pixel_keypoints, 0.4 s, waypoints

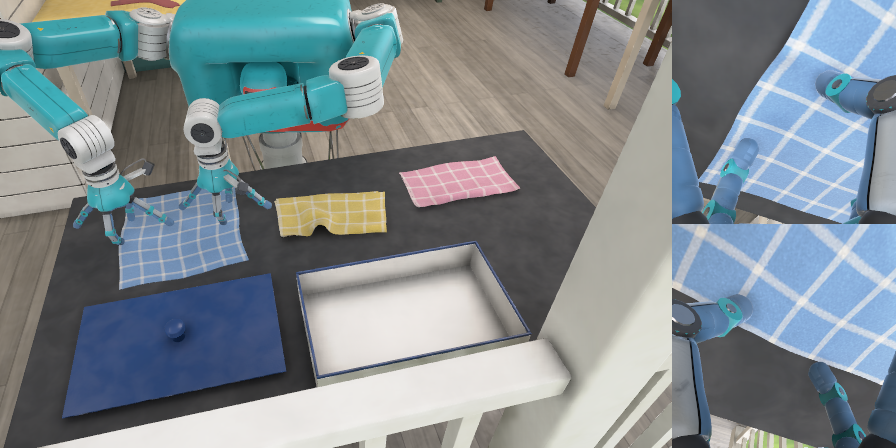R -437 8 1006, 3 74 67, 0 67 -74, 55, tips 0 -34 123, 96 0 109, 0 34 123, -96 0 108. L -236 -33 1041, 3 72 70, -1 70 -72, 56, tips 0 35 123, 92 0 112, 0 -35 124, -92 0 112. Base. Camera 719, -3 -73 -69

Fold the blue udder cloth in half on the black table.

R274449516300496517287536513t500500500i500500500m500500500r500500500 L381421517388506514395467517t500500500i504500496m500499500r496500496 B500500500
